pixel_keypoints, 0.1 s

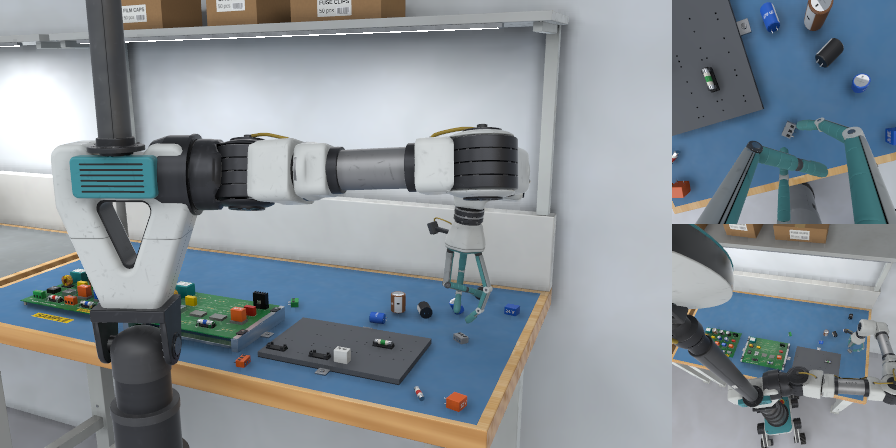R 256 189 1404, -6 96 28, 95 -3 31, 61, tips 0 53 154, 25 15 200, -25 14 200. Base. Camera 599, -2 -97 -25

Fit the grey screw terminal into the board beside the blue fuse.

R601564492594650500629625499t500500500i500500500m499500500 B500500500
